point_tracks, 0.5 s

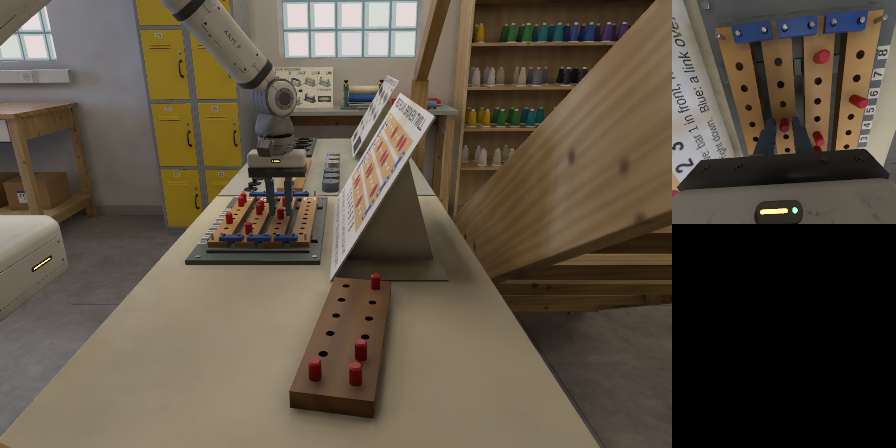R -115 -30 939, 1 94 35, -100 1 2, 22. Camera 348, -1 -94 -35
0: (276.0, 150.6, 0.897)
1: (289.7, 208.2, 0.939)
2: (269.2, 208.4, 0.940)

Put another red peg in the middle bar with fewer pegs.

0: (284.7, 144.6, 0.799)
1: (299.7, 209.2, 0.841)
2: (276.8, 209.3, 0.842)
